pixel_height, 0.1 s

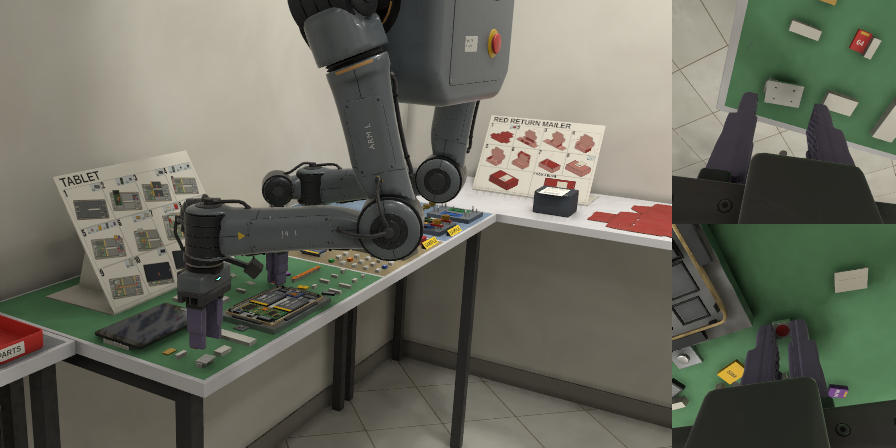R -115 563 1632, 0 100 0, -77 0 64, 12. L -207 530 1216, 0 100 0, 37 0 93, 40. Base. Camera 583, 1 26 97, 100 -3 0

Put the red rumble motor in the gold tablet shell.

R279270041500498500498 L205335054 B500500500
